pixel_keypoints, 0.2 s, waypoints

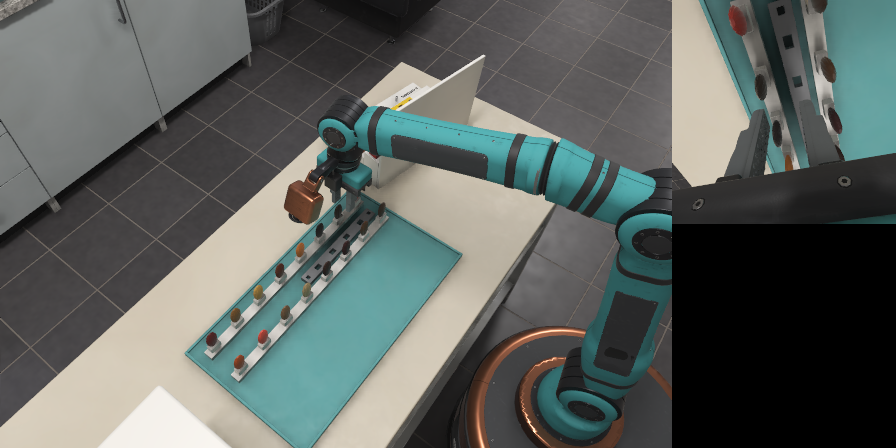R 16 -50 1230, -1 62 79, 77 51 -39, 29. Base. Camera 1096, 0 -58 -81

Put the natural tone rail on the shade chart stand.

R509443518496492512513509513 B500500500
